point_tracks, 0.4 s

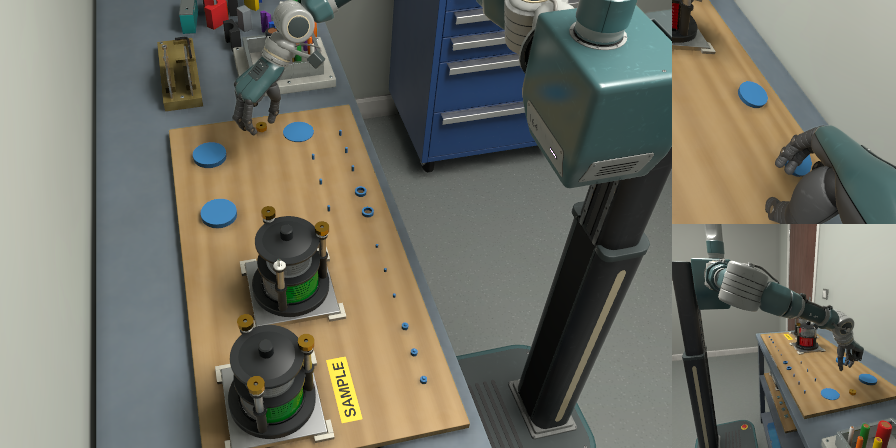R -158 -213 1554, 0 68 73, -79 45 -42, 35, tips 15 22 124, 24 72 125, 6 72 125, -10 41 66, -21 39 59. Base. Camera 1088, 0 -68 -73
0: (255.7, 74.6, 1.466)
1: (270.9, 116.7, 1.565)
2: (249.2, 126.9, 1.542)
3: (0.015, 0.022, 0.124)
4: (0.024, 0.072, 0.125)
5: (0.006, 0.072, 0.125)
6: (-0.010, 0.041, 0.066)
7: (-0.021, 0.039, 0.059)
base: (0.000, 0.000, 0.000)

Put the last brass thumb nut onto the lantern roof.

0: (255.2, 70.4, 1.538)
1: (270.4, 111.3, 1.636)
2: (248.5, 120.0, 1.615)
3: (0.015, 0.021, 0.124)
7: (-0.021, 0.039, 0.060)
